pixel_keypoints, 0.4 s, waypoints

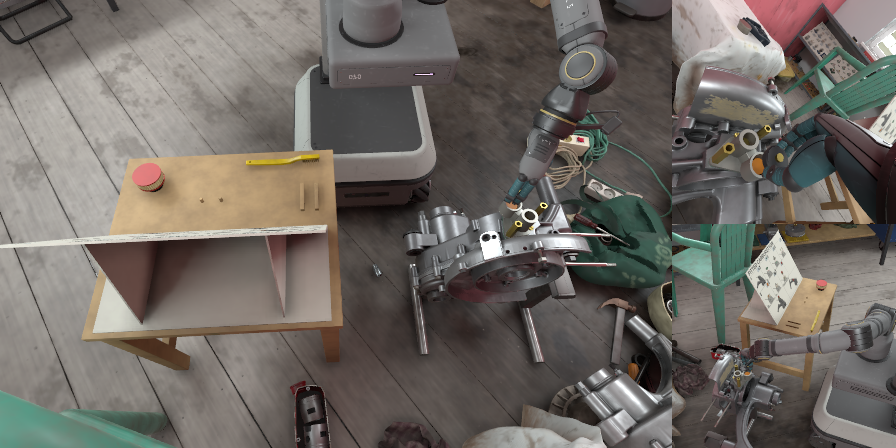R 336 -60 702, 2 50 87, -59 70 -39, 26, tips 15 21 104, 17 60 105, 4 58 104. Base. Camera 1099, -1 -48 -88

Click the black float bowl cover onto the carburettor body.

R710393518683449511677465520t501541478i500476491m500481492
